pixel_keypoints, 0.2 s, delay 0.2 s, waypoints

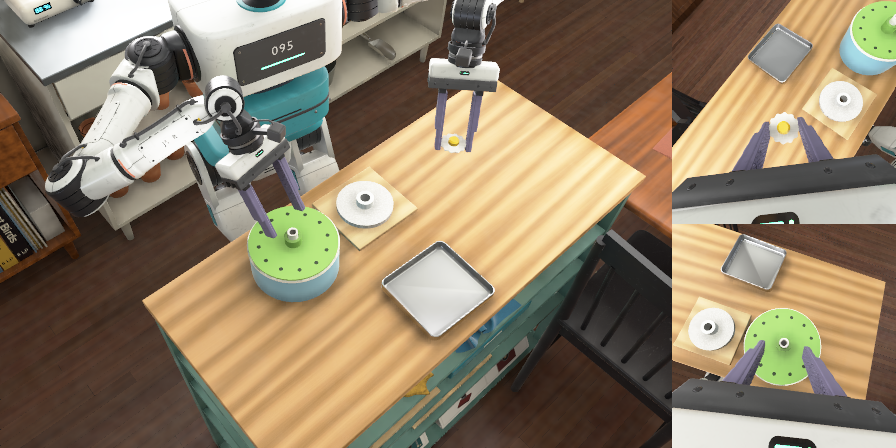R -98 -13 1172, 33 75 57, -62 63 -47, 70. L 239 -163 1271, -4 88 47, -99 -8 6, 50. Base. Camera 1078, 0 -60 -80

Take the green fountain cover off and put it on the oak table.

R433440521469496517443533523 L623293500600377500630381501 B499500500
